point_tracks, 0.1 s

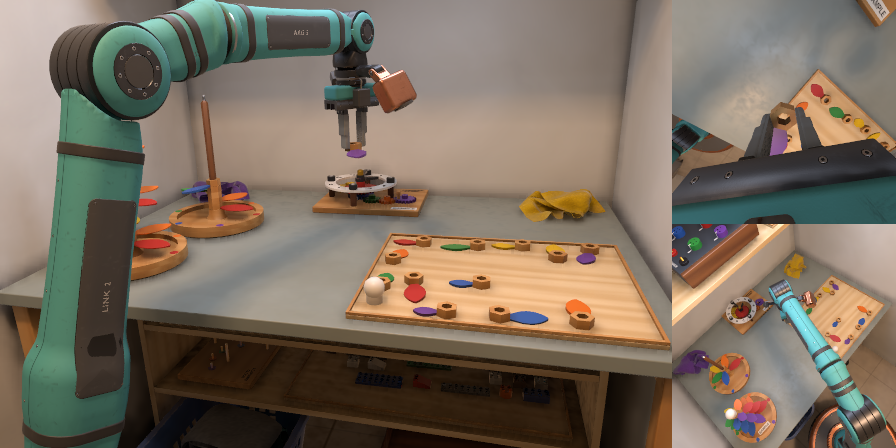R 38 -178 1190, 5 95 30, 81 -21 54, 32. Base. Camera 456, -4 -95 -31
0: (350.3, 83.9, 1.154)
1: (342.8, 142.4, 1.176)
2: (361.8, 139.3, 1.204)
base: (0.000, 0.000, 0.000)

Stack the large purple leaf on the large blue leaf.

0: (319.2, 68.2, 1.184)
1: (312.5, 125.5, 1.207)
2: (330.5, 123.0, 1.236)
